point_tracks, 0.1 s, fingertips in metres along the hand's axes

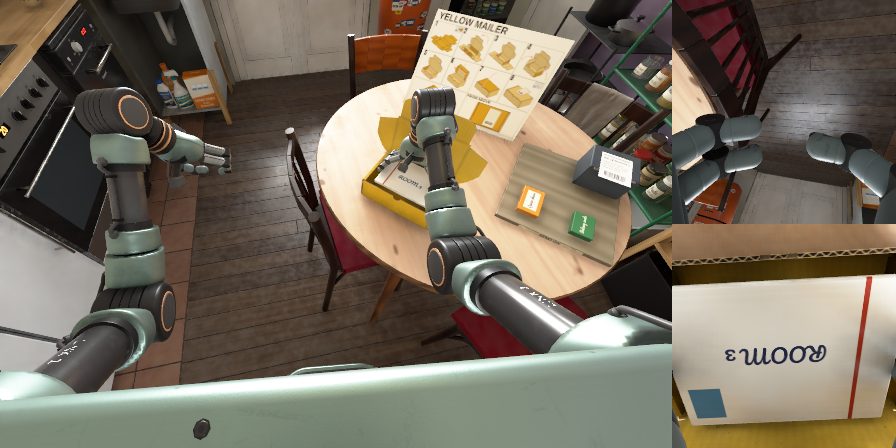R 203 -122 747, 4 49 87, -81 -49 32, 126, tips 0 -89 137, 12 86 139, -12 86 139. L -283 -128 634, 22 17 96, -97 11 20, 29, tips 0 24 129, 12 -23 130, -12 -22 130. Base. Camera 1395, 0 -54 -84
0: (418.1, 147.3, 0.642)
1: (432.7, 191.0, 0.724)
2: (385.4, 167.6, 0.770)
3 thumb: (0.000, -0.089, 0.137)
4 index: (0.012, 0.086, 0.139)
5 middle: (-0.012, 0.086, 0.139)
10: (174.3, 146.0, 0.519)
11: (205.4, 170.1, 0.639)
12: (224.0, 167.0, 0.630)
13 thumb: (0.000, 0.024, 0.129)
14 index: (0.012, -0.023, 0.130)
15 middle: (-0.012, -0.022, 0.130)
base: (0.000, 0.000, 0.000)

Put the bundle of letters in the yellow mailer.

0: (416.3, 156.2, 0.675)
1: (429.3, 198.7, 0.755)
2: (384.1, 175.7, 0.801)
3 thumb: (0.000, -0.079, 0.142)
4 index: (0.012, 0.078, 0.144)
5 middle: (-0.012, 0.078, 0.143)
10: (174.4, 146.0, 0.519)
11: (205.4, 170.1, 0.639)
12: (224.1, 166.9, 0.629)
